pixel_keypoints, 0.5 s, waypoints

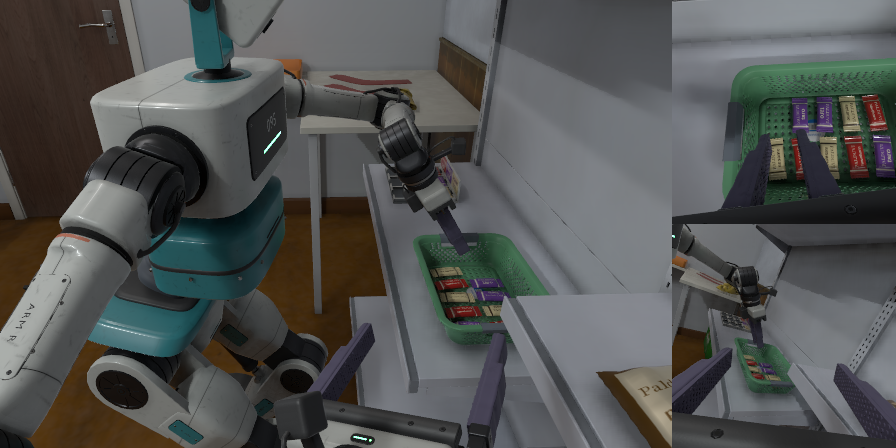R 92 122 468, 45 -38 81, 87 -3 -50, 128. L 246 37 928, 52 71 47, 15 47 -87, 32. Base. Camera 589, -1 -87 -50

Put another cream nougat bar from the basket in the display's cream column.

R546808500524668500665688499 L597506455627587449621562452 B500500500
